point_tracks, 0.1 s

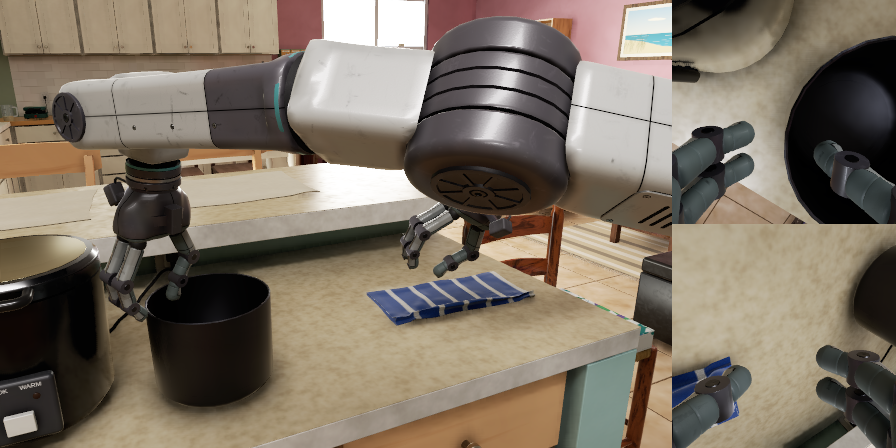R 136 56 775, -55 75 35, -80 -36 -48, 41, tips 0 -30 145, 12 29 147, -12 29 147. L -226 90 648, -13 92 38, 58 -24 78, 38, tips 0 28 146, 12 -27 147, -12 -27 147. Camera 1341, -2 -96 -29
0: (478.8, 198.4, 0.733)
1: (440.9, 267.0, 0.790)
2: (411.5, 253.6, 0.760)
3: (0.000, -0.030, 0.145)
4: (0.012, 0.029, 0.147)
5: (-0.012, 0.029, 0.147)
10: (153.3, 205.9, 0.603)
11: (172.9, 287.6, 0.671)
12: (133.0, 303.8, 0.625)
13: (0.000, 0.028, 0.146)
14: (0.012, -0.027, 0.147)
15: (-0.012, -0.027, 0.147)

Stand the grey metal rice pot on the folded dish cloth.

0: (478.9, 198.3, 0.733)
1: (441.0, 267.0, 0.790)
2: (411.5, 253.5, 0.760)
10: (153.6, 209.8, 0.604)
11: (172.4, 291.3, 0.671)
12: (134.2, 307.0, 0.627)
13: (0.000, 0.025, 0.146)
14: (0.012, -0.024, 0.147)
15: (-0.012, -0.024, 0.147)
